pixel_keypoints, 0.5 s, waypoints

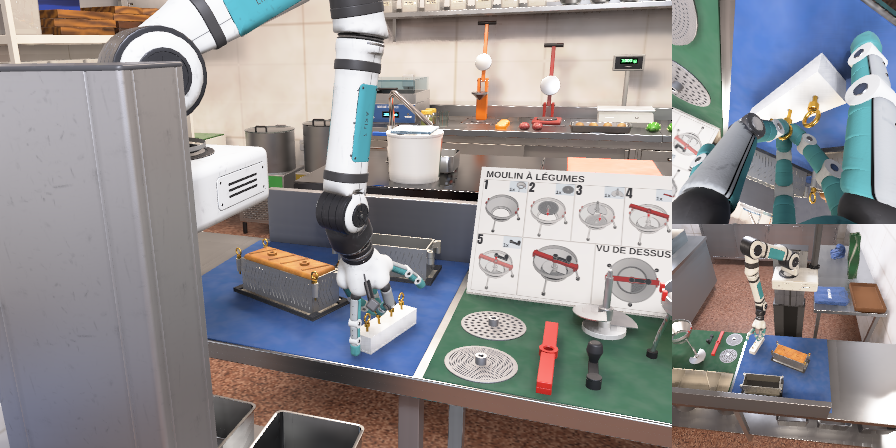R 81 161 1146, 28 73 62, -67 -31 67, 0, tips 0 -5 144, 96 -31 142, 5 8 148, -6 8 147, -91 -29 144. Base. Camera 552, -2 -96 -29

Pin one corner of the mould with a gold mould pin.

R522526492546600485530587499t500524481i499500500m484476478r516476478l501500500
